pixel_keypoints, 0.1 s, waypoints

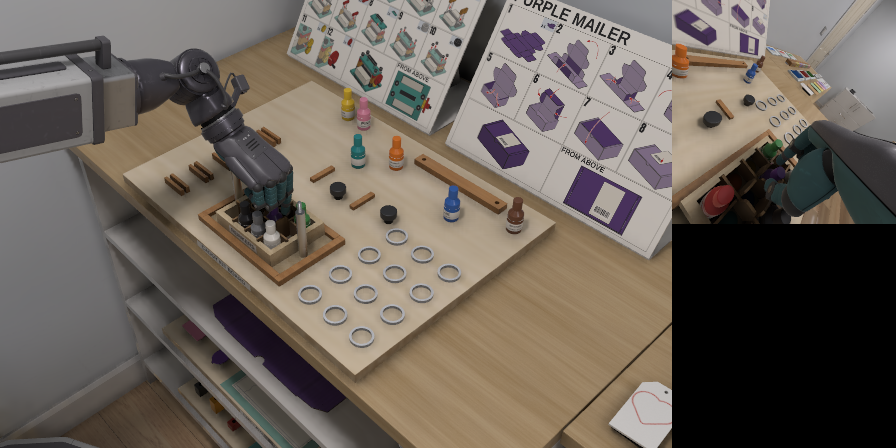R -97 -29 1210, 4 75 66, 84 34 -44, 3, tips 21 29 122, 21 66 123, 5 29 74, -9 31 82, -18 33 72. Base. Camera 868, -3 -74 -67

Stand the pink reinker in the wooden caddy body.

R428374500429465500443474499t501500500i500500500m500500501r500500500l500500500 B500500500
